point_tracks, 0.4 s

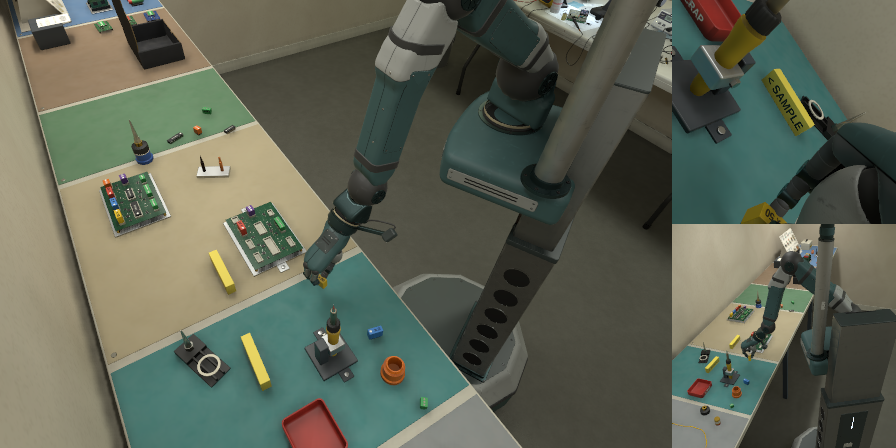R -34 115 951, -10 58 81, -73 51 -46, 0, tips 15 36 124, 16 57 125, 7 44 65. Base. Camera 849, 1 -66 -75
0: (323.7, 246.5, 0.854)
1: (322.6, 274.1, 0.956)
2: (315.6, 279.3, 0.947)
3: (0.015, 0.036, 0.124)
4: (0.016, 0.057, 0.125)
5: (0.007, 0.044, 0.065)
base: (0.000, 0.000, 0.000)

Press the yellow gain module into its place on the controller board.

0: (273.1, 221.1, 0.882)
1: (279.1, 251.0, 0.983)
2: (271.0, 254.8, 0.976)
3: (0.019, 0.066, 0.110)
4: (0.022, 0.027, 0.110)
5: (0.007, 0.045, 0.062)
